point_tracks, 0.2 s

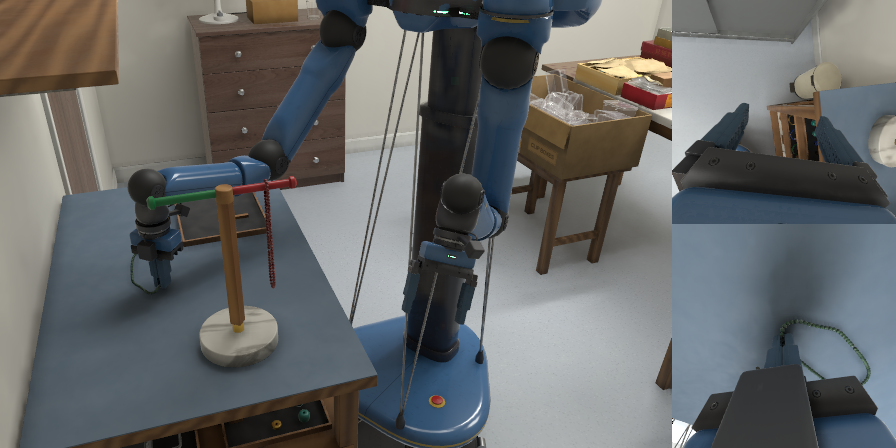R -377 122 1296, -1 87 49, -96 -15 25, 5. L 181 162 1105, -23 97 5, -97 -22 -12, 94. Base. Camera 777, 0 -87 -50
0: (153.8, 231.3, 1.237)
1: (166.5, 280.0, 1.293)
2: (156.5, 278.1, 1.299)
10: (448.1, 247.3, 1.099)
11: (403.6, 303.9, 1.098)
12: (461.7, 316.3, 1.112)
base: (0.000, 0.000, 0.000)

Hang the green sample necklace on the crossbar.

0: (152.9, 218.8, 1.214)
1: (162.9, 269.9, 1.267)
2: (154.2, 268.3, 1.271)
10: (448.3, 247.3, 1.099)
11: (403.8, 303.8, 1.098)
12: (461.9, 316.2, 1.112)
